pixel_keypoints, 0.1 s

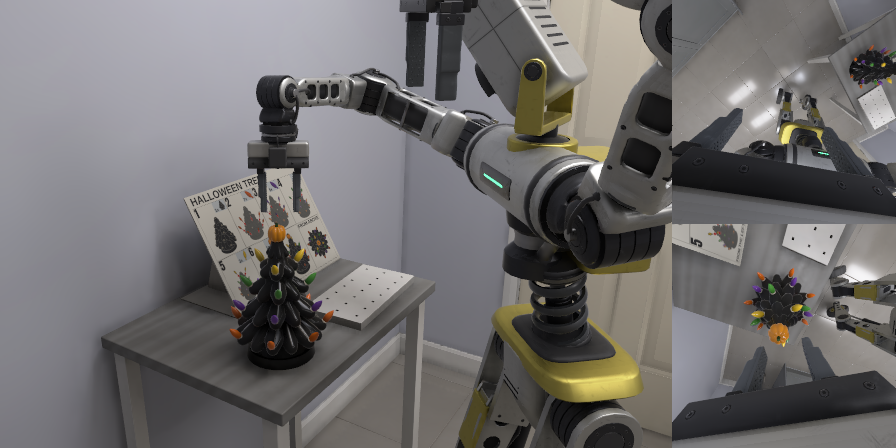R -106 -36 1152, 0 97 23, 100 -1 3, 49. L 104 -158 677, 0 94 34, -14 -33 93, 110. Base. Camera 669, 0 -94 -34

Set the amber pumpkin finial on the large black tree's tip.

R461368500443464500480463500 L597126500
